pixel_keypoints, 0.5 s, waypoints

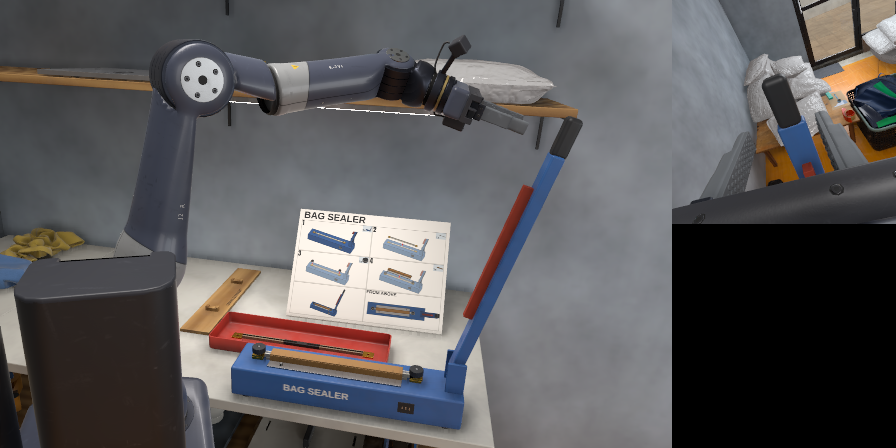R 300 -168 837, 92 38 -7, -21 36 -91, 59. Base. Camera 685, 5 -95 -32

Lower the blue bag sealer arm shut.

R622300493688330492695338489 B500500500
